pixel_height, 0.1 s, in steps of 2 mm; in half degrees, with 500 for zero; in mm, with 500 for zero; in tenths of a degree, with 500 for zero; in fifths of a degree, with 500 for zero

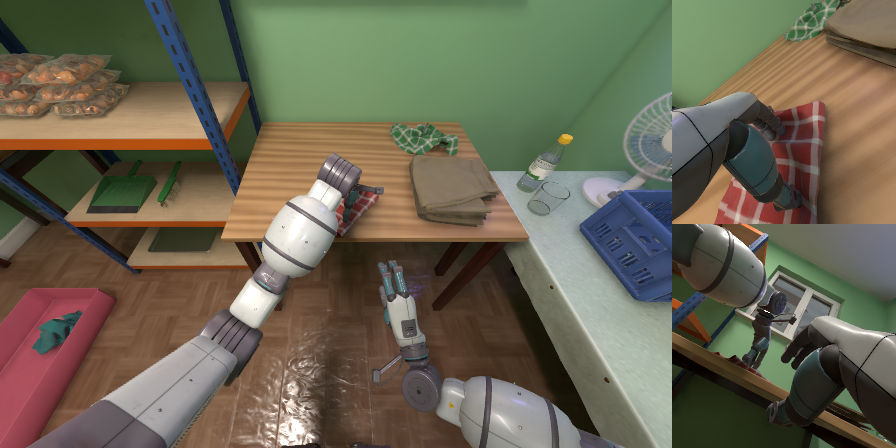R 134 619 292, -16 33 93, -5 -94 33, 70, tips 21 13 153, 30 103 154, 5 103 155. L 43 593 554, 0 100 1, -12 1 -99, 92, tips 17 -2 153, 30 -112 154, 6 -115 154. Base. Head 0 52. Camera 1384, 0 78 62, 100 0 0

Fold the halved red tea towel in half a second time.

R383279382500500500501t500500500i500500500m500500500 L348205393500498500499t504500500i500500500m500502500 B500500500
